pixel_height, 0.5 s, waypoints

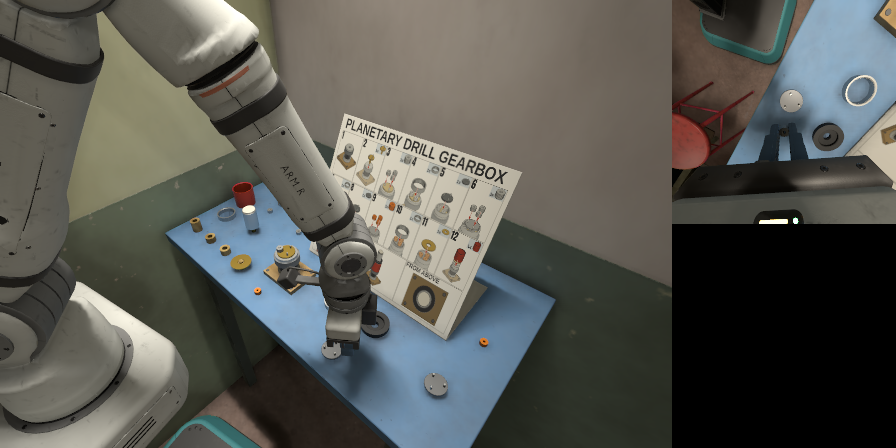R 3 534 340, 1 100 0, 13 0 99, 13. Base. Camera 593, -2 63 78, 100 3 0

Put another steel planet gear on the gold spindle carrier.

R301251114500431500496 B500500500
